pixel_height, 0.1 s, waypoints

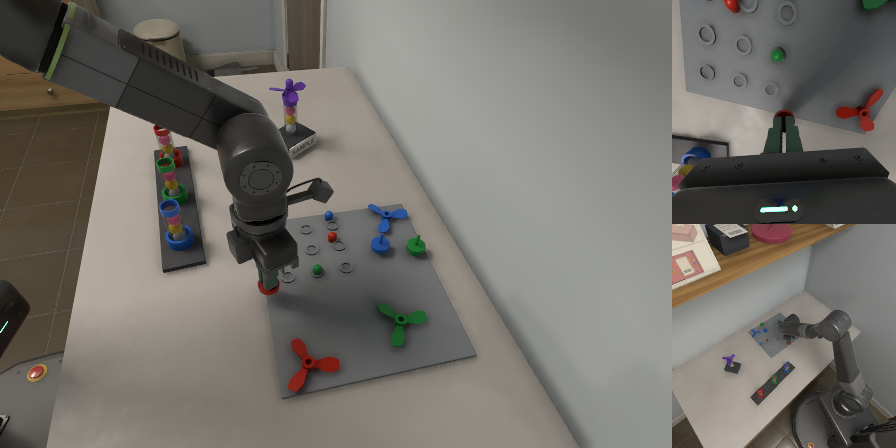R -78 516 376, 0 100 0, 55 0 -83, 5. Base. Camera 573, 3 72 69, 100 -5 0

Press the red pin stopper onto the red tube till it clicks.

R221196116500500499495 B500500500
